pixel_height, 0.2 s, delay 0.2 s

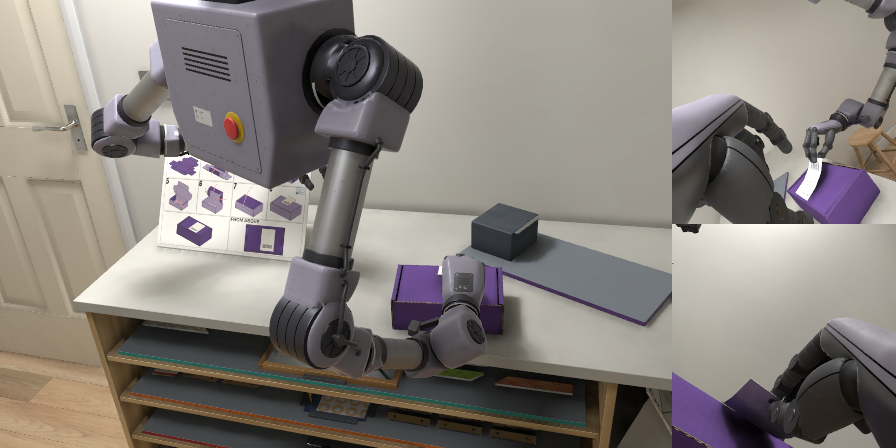R 173 711 1095, 16 53 84, 10 -85 52, 0, tips 15 40 123, 21 51 125, 5 50 124, -12 43 56, -28 40 51. L -88 570 1296, 42 82 -39, -60 58 55, 38, tips 15 -10 124, 24 -82 126, 5 -44 74, -11 -40 66, -27 -38 60. Base. Camera 829, -4 47 88, 100 9 0

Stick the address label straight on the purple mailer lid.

R454280105496500501500t502512496i499492497m500494497r500500500l500499501 L317177259500500500501t500501500i500500500m500500500r500500500l500500500 B500500500
